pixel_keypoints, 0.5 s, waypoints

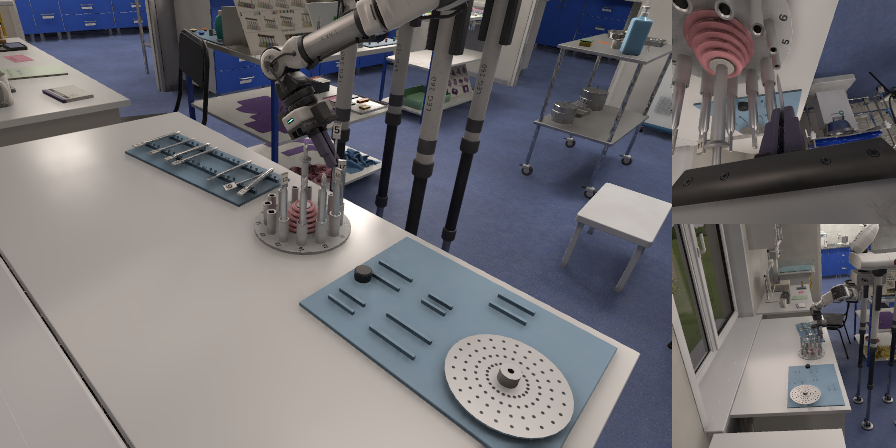R -7 -132 942, 47 88 10, 58 -39 72, 4. Base. Camera 529, 7 -84 -53

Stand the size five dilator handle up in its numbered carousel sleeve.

R467328504492407506497403502 B500500500
